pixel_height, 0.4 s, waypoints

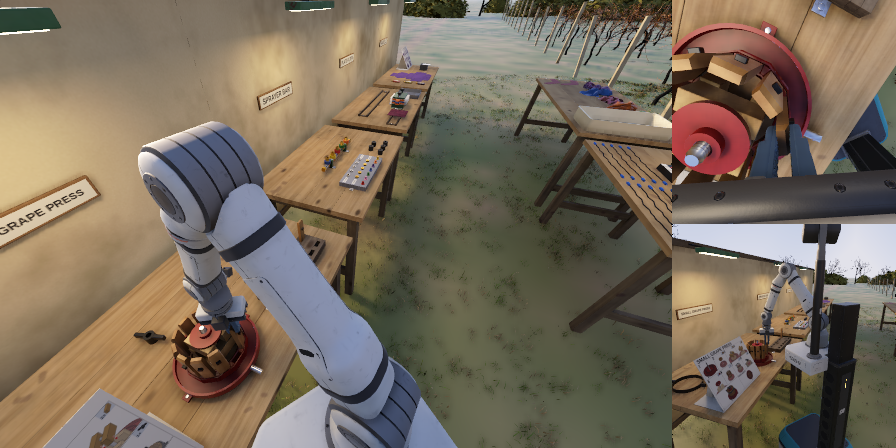R -291 696 338, 1 100 0, 99 -1 13, 11. Base. Camera 844, 0 67 75, 100 0 0

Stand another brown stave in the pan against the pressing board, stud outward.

R233328141500500500489 B500500500
